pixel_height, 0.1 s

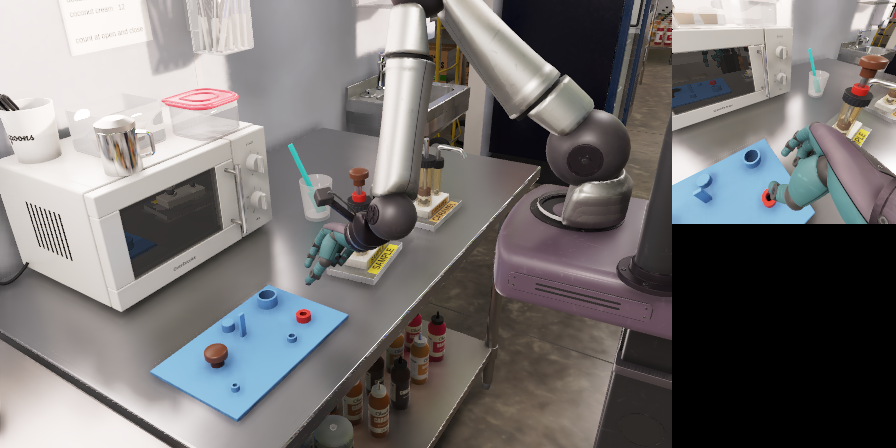R -66 557 900, -58 82 -3, -7 -1 100, 25, tips 15 19 124, 15 75 125, 6 44 74, -10 40 66, -21 39 60. Base. Camera 660, -1 46 89, 100 3 0

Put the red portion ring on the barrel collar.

R312290070498485502501t500500500m500500500r500500501l500500500 B500500500
